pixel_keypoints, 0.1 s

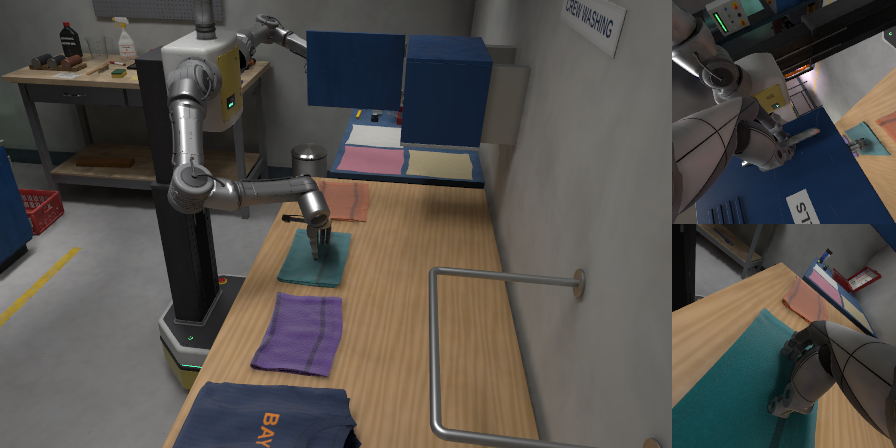R -62 76 1669, -1 86 51, 15 -51 85, 74, tips 11 6 134, 25 96 136, 6 96 135, -12 96 132. L -60 -558 2012, 27 69 -67, 96 -14 25, 0, tips 18 -46 133, 25 -54 135, 6 -49 133, -12 -51 131. Base. Camera 1749, 1 -86 -51

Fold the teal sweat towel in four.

R479489504477551501482524506t500500500i500500500m500500500r500500500 L476261501487283501479284500t515467482i494522489m500504497r500500500 B500500500
